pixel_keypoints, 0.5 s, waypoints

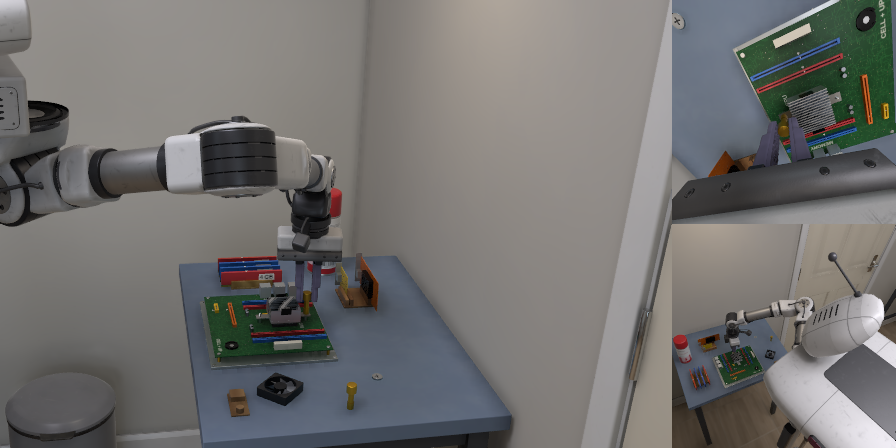R -51 124 1480, -6 93 36, -100 -3 -9, 15. Base. Camera 725, 6 -93 -36

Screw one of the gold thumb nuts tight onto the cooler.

R474508500484603500457601500 B500500500
